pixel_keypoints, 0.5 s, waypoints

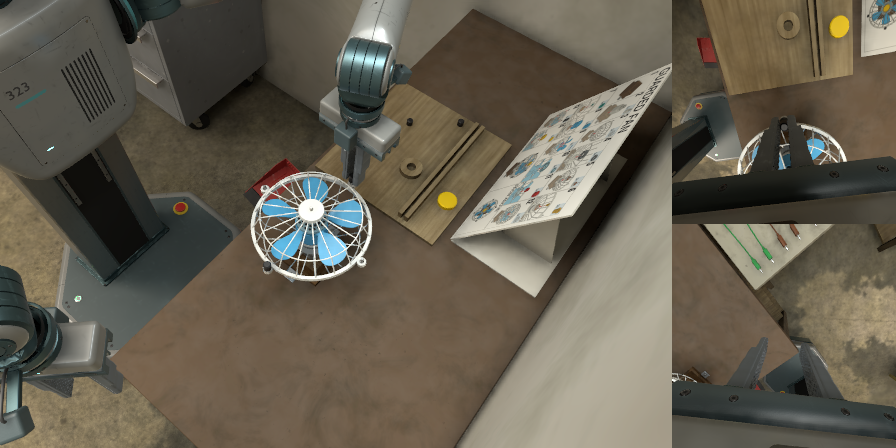R -314 205 694, -3 49 87, -100 6 -7, 51. L 32 -90 980, -3 49 87, 77 57 -29, 13. Base. Camera 952, 3 -49 -87

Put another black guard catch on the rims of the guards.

R216697501284732500227739500 L521366508521433509512424505 B500500500
